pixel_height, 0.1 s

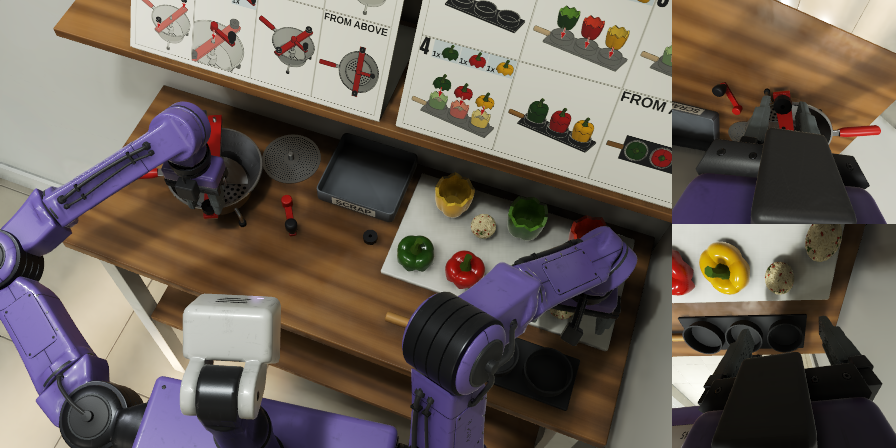R 329 1160 478, 0 100 0, 97 0 -22, 94. L -279 1136 701, 0 100 0, -97 0 26, 38. Base. Camera 1268, -4 87 50, 100 4 0

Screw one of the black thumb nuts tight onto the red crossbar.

R567317108 L195189155500476500500 B500500500
